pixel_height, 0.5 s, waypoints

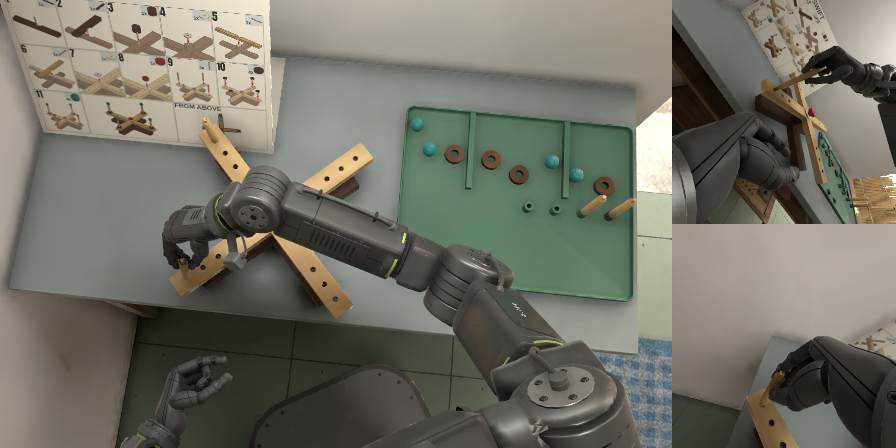R -231 978 192, -21 89 -41, -95 -9 29, 3, tips 13 28 105, 20 47 106, 5 39 104, -8 36 49, -18 34 45. L -175 1023 33, 91 -1 41, 37 -41 -83, 8, tips 12 -25 105, 13 -54 106, 6 -37 62, -8 -33 55, -18 -33 50. Base. Camera 1130, 0 97 25, 100 0 0

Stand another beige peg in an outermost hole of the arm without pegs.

R178266138512500484497t503507498i498492497m500500500l500500500 L220369107500500500501t500500500i499500500m500500500r500500500l500500500 B500500500
